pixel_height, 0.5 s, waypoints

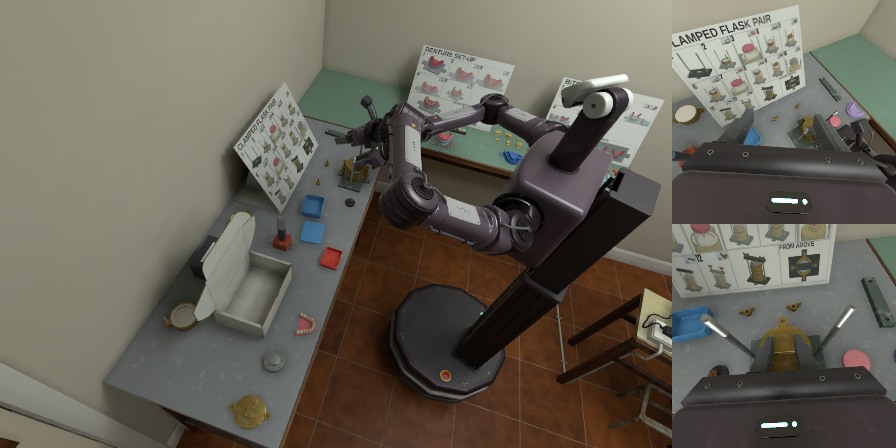R 162 949 1069, -72 65 24, 31 0 95, 29. L 106 731 943, -46 64 61, 79 -1 61, 86. Base. Camera 1039, 7 78 62, 100 -8 0

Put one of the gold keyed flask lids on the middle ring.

R356162081500500501471 L349135308 B500500500
